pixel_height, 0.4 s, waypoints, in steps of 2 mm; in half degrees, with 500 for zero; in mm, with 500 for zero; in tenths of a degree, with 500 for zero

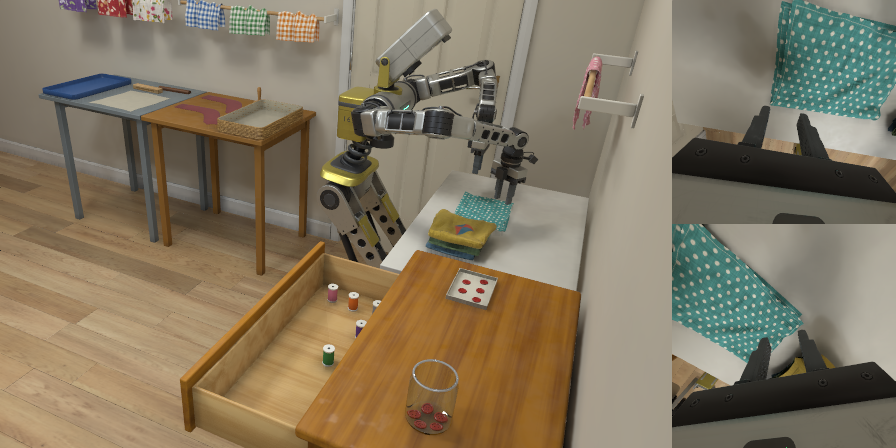R 600 774 1720, 0 100 0, 53 1 -85, 39. L 560 762 1948, 0 100 -1, -42 0 -91, 39. Base. Camera 1644, 2 46 89, 100 -5 0

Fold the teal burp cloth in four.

R504193440500514500500 L476167441
